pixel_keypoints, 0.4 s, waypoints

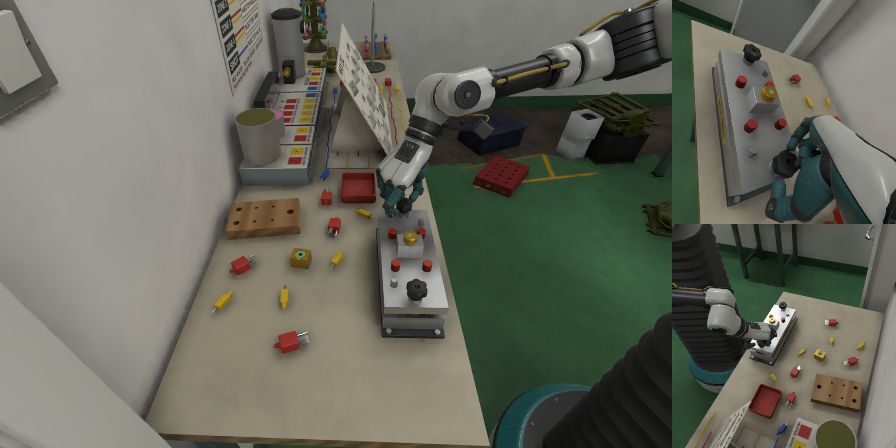R 135 -30 723, 4 74 67, -70 50 -51, 26, tips 17 19 106, 16 75 108, 6 44 70, -10 41 62, -21 40 56. Base. Camera 550, -4 -74 -67

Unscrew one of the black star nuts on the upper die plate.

R571398500575473487557479512t500500500i500499500m500499504r500500502l500499503 B500500500
